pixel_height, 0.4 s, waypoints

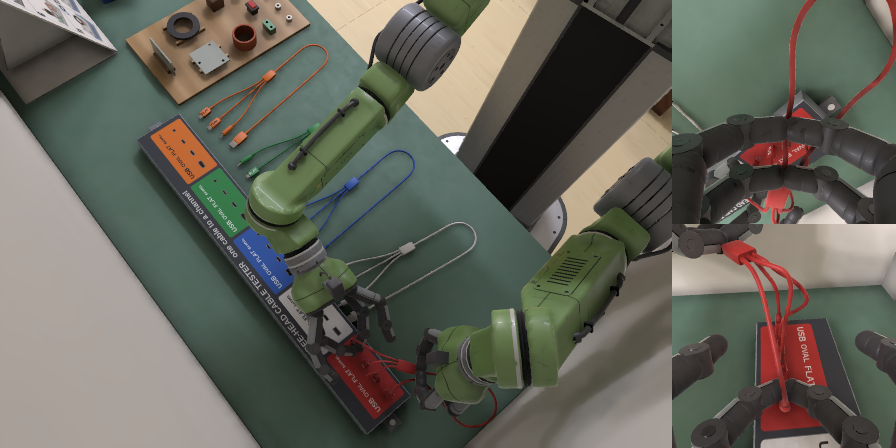R 91 905 148, 51 45 -74, -82 -2 -57, 87, tips 18 -46 146, 18 57 147, -18 5 145, -18 -5 145. L 188 858 107, -17 98 2, -11 0 -99, 0, tips 18 7 132, 18 -4 132, -18 -6 132, -18 6 132. Base. Camera 980, 6 93 36, 100 -6 0

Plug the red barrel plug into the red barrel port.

R358348076500500500472t500516500i500485500m500510502r500496502 L430373121t500472472i500537456m500539456r500462457 B500500500
